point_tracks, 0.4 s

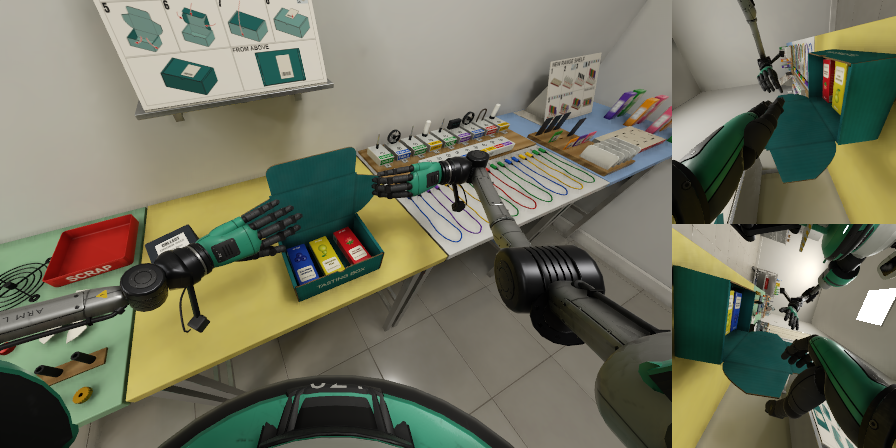R 128 -104 613, -82 -12 56, -55 45 -70, 69, tips 15 5 125, 21 89 126, 4 89 125, -13 90 122, -28 92 108. L -181 14 521, -4 -35 94, -97 25 5, 30, tips 56 -104 74, 27 -143 97, 4 -154 102, -17 -142 101, -40 -123 85. Base. Head 0 48. Camera 1446, 0 -66 -75
0: (430.6, 185.4, 0.546)
1: (389.5, 178.7, 0.644)
2: (376.1, 190.0, 0.581)
3: (0.015, 0.005, 0.125)
4: (0.021, 0.089, 0.126)
5: (0.004, 0.089, 0.125)
6: (-0.013, 0.090, 0.122)
7: (-0.028, 0.092, 0.108)
10: (235.3, 254.3, 0.408)
11: (244.4, 231.8, 0.522)
12: (265.3, 226.3, 0.519)
13: (0.056, -0.104, 0.074)
14: (0.027, -0.143, 0.097)
15: (0.004, -0.154, 0.102)
16: (-0.017, -0.142, 0.101)
17: (-0.040, -0.123, 0.085)
base: (0.000, 0.000, 0.000)
head: (-0.001, 0.839)

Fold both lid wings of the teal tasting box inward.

0: (430.6, 185.3, 0.546)
1: (389.5, 178.6, 0.645)
2: (376.0, 190.0, 0.581)
3: (0.015, 0.004, 0.125)
6: (-0.013, 0.089, 0.122)
10: (219.4, 256.8, 0.411)
11: (239.3, 228.4, 0.523)
12: (259.2, 225.5, 0.514)
14: (0.027, -0.143, 0.096)
16: (-0.017, -0.145, 0.097)
17: (-0.040, -0.122, 0.085)
